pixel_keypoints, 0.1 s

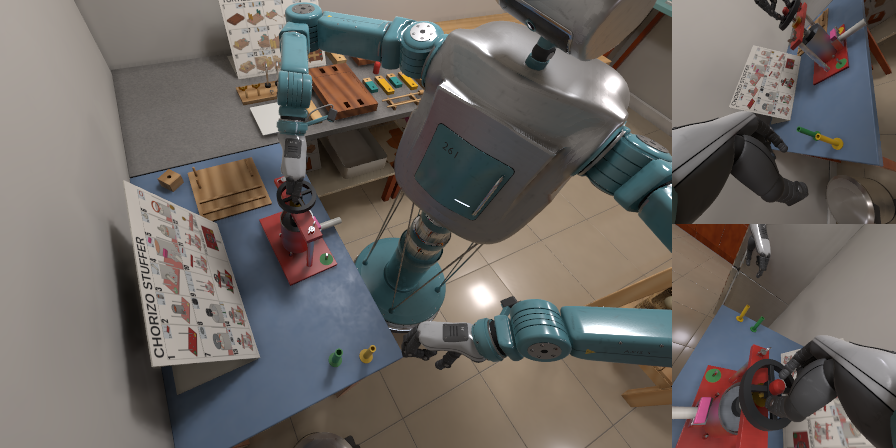R -95 -79 749, -11 56 82, -3 82 -57, 18, tips 15 24 124, 16 70 125, 6 44 66. L 166 258 608, -19 73 65, 95 30 -7, 35, tips 15 -10 124, 15 -76 125, 6 -43 75. Base. Camera 840, 10 -55 -83

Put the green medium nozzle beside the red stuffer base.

R459382478459430484458452478t499499501i499500500m500499507 L582636573565695549546677555t500489500i500505500m500500501 B500500500
